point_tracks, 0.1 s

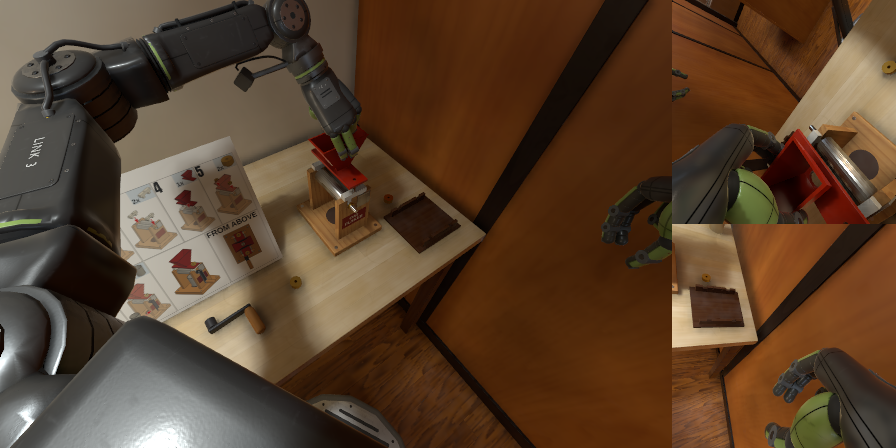R 390 31 392, -2 74 67, 18 -65 73, 28, tips 15 25 124, 24 68 125, 7 69 125, -10 40 66, -21 39 59. L 3 -167 594, 19 27 94, -55 -77 33, 49, tips 16 -14 124, 24 -78 126, 7 -78 125, -10 -43 56, -22 -41 51. Base. Head 25 52. Camera 1420, 0 -61 -79
0: (703.2, 168.3, 0.312)
1: (636.1, 259.4, 0.375)
2: (616.3, 233.8, 0.410)
3: (0.015, 0.025, 0.124)
4: (0.024, 0.068, 0.125)
5: (0.007, 0.069, 0.125)
6: (-0.010, 0.040, 0.066)
7: (-0.021, 0.039, 0.059)
10: (323.0, 102.0, 0.481)
11: (327.4, 129.6, 0.606)
12: (346.0, 152.7, 0.583)
13: (0.016, -0.014, 0.124)
14: (0.024, -0.078, 0.126)
15: (0.007, -0.078, 0.125)
16: (-0.010, -0.043, 0.056)
17: (-0.022, -0.041, 0.051)
base: (0.000, 0.000, 0.000)
head: (0.436, 0.906)

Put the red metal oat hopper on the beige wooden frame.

0: (703.4, 168.4, 0.312)
1: (636.3, 259.6, 0.375)
2: (616.4, 233.8, 0.410)
6: (-0.010, 0.040, 0.065)
10: (322.7, 105.3, 0.485)
11: (329.1, 134.4, 0.607)
12: (343.6, 152.5, 0.589)
13: (0.017, -0.034, 0.121)
14: (0.023, -0.067, 0.124)
15: (0.006, -0.067, 0.123)
16: (-0.011, -0.043, 0.056)
17: (-0.021, -0.041, 0.051)
base: (0.000, 0.000, -0.001)
